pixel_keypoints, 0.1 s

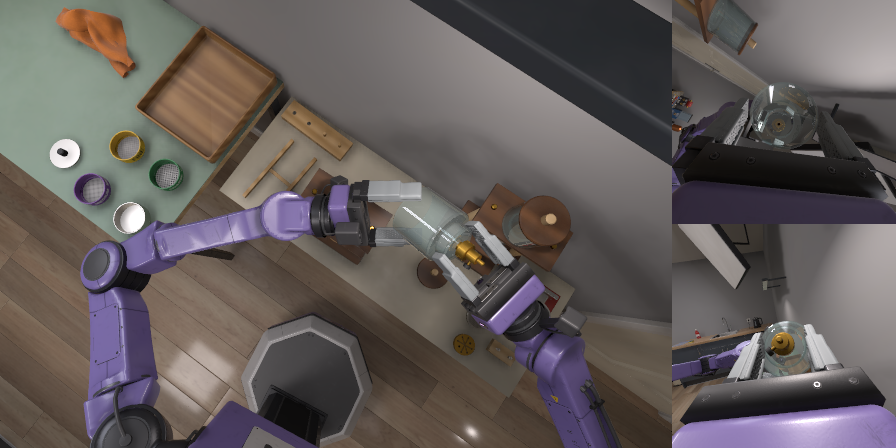R 170 29 520, -66 -74 -13, 73 -67 10, 55. L 117 -13 572, 97 0 -23, -18 -62 -76, 94. Base. Camera 1794, 0 -14 -99

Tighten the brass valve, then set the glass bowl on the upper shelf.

R674624499605555499638507497 L506487495583448494584520495 B500500500
